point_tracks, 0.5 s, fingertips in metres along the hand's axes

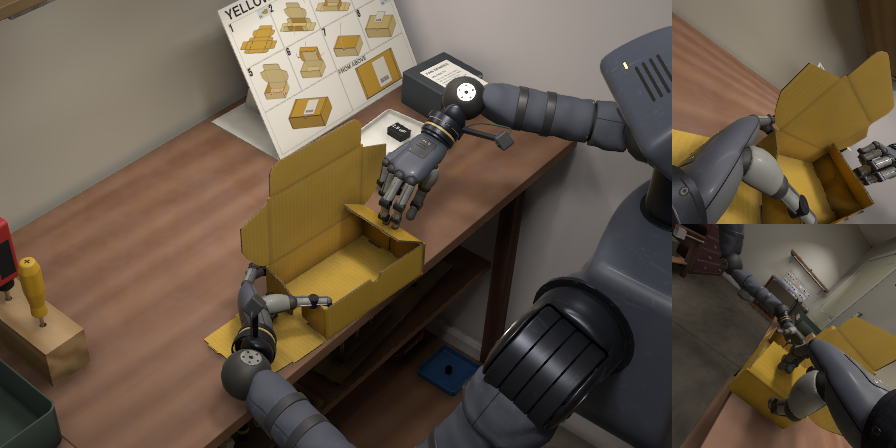R 108 -13 1778, -28 86 43, -59 20 -78, 43, tips 15 16 125, 23 74 125, 6 76 125, -10 40 66, -22 39 60. L -66 90 1709, 69 -35 63, 72 43 -55, 96, tips 21 29 115, 23 -125 114, 5 -101 126, -10 -38 59, -21 -38 54. Base. Camera 1227, 1 -76 -64
0: (423.3, 150.8, 1.726)
1: (410.7, 211.7, 1.802)
2: (389.8, 219.2, 1.753)
3 thumb: (0.015, 0.016, 0.125)
4 index: (0.023, 0.074, 0.125)
5 middle: (0.006, 0.076, 0.125)
6 ring: (-0.010, 0.040, 0.066)
7 little: (-0.022, 0.039, 0.060)
10: (236.3, 309.8, 1.633)
11: (319.1, 296.9, 1.678)
12: (268.1, 263.0, 1.741)
13 thumb: (0.021, 0.029, 0.115)
14 index: (0.023, -0.125, 0.114)
15 middle: (0.005, -0.101, 0.126)
16 ring: (-0.010, -0.038, 0.059)
17 little: (-0.021, -0.038, 0.054)
base: (0.000, 0.000, 0.000)

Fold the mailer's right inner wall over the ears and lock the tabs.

0: (398.1, 177.1, 1.705)
1: (402.5, 220.1, 1.809)
2: (381.0, 242.5, 1.768)
4 index: (0.024, 0.079, 0.125)
5 middle: (0.007, 0.077, 0.126)
7 little: (-0.021, 0.039, 0.059)
10: (237.0, 314.9, 1.639)
11: (319.4, 302.7, 1.684)
12: (268.8, 267.3, 1.746)
13 thumb: (-0.003, 0.025, 0.114)
14 index: (0.023, -0.126, 0.114)
15 middle: (0.005, -0.097, 0.126)
16 ring: (-0.010, -0.038, 0.058)
17 little: (-0.021, -0.038, 0.055)
